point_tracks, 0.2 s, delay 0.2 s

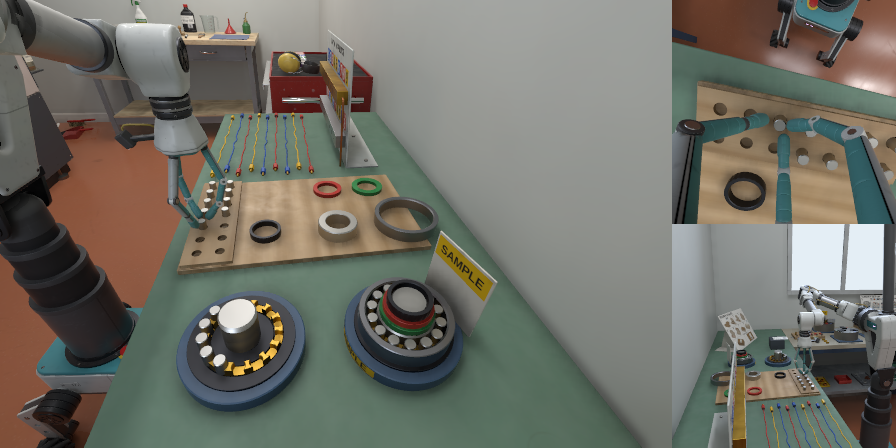R -274 -18 630, -3 80 60, 14 -59 80, 20, tips 0 -27 199, 9 5 200, -10 5 200. Base. Camera 1270, 3 -80 -60
0: (186.1, 160.0, 0.558)
1: (196.2, 219.8, 0.614)
2: (205.7, 208.8, 0.645)
3: (0.000, -0.027, 0.199)
4: (0.009, 0.005, 0.200)
5: (-0.010, 0.005, 0.200)
base: (0.000, 0.000, 0.000)

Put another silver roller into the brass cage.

0: (187.2, 164.4, 0.562)
1: (197.4, 223.2, 0.619)
2: (206.6, 212.0, 0.650)
3: (0.000, -0.028, 0.200)
5: (-0.010, 0.006, 0.199)
